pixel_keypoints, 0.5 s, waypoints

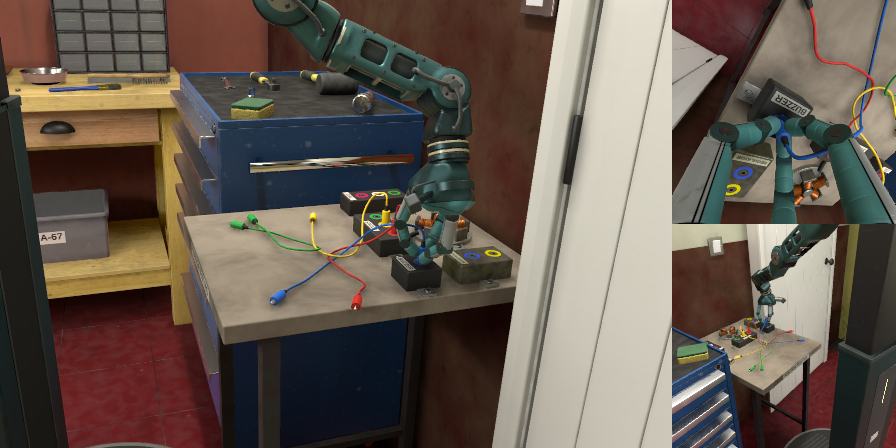R 133 41 999, -21 82 53, -37 -57 73, 7, tips 0 -13 151, 8 4 149, -11 6 151. Base. Camera 1246, 3 -93 -36

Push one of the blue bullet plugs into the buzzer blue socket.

R608441499592554489576522508t500530480i467481469m537479467 B500500500
